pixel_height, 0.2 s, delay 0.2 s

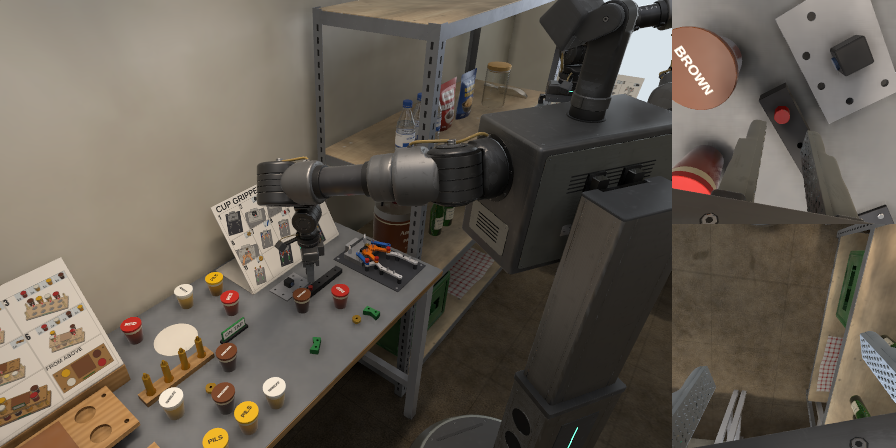R 637 507 1263, 0 100 0, -94 0 34, 110. L -90 908 1090, 0 100 0, -17 0 99, 28. Base. Camera 983, -1 55 83, 100 1 0

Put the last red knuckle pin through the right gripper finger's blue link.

R558125477 L310282044500500500500 B500500500
